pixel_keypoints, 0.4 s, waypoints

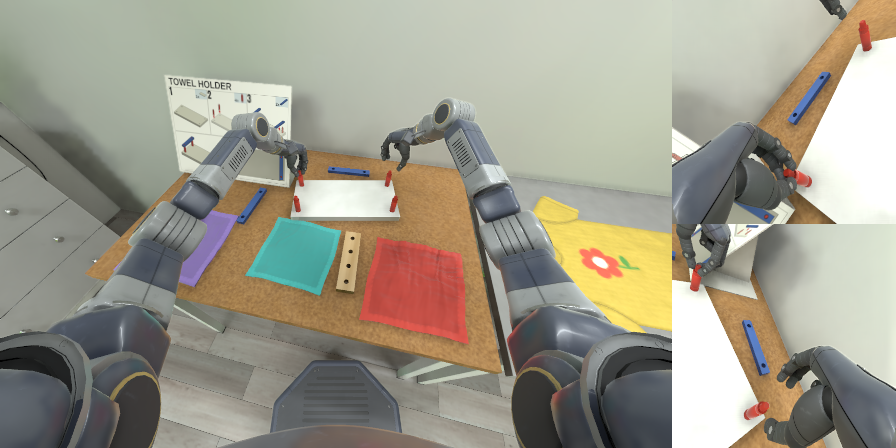R 185 -203 729, -3 56 83, -55 -70 45, 47, tips 15 16 124, 24 77 126, 6 77 125, -10 40 66, -22 39 59. L -127 -177 761, 2 61 79, -56 66 -49, 1, tips 15 -37 124, 24 -57 125, 6 -49 123, -10 -42 59, -22 -40 54. Base. Head 0 52. Camera 1373, 0 -62 -79

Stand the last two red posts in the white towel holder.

R566356500561414503550398497t500500500i500500500m500500500r500500500l500500500 L457376510461424512463422505t500496499i499504499m500497502r500501502l501501503 B500500500
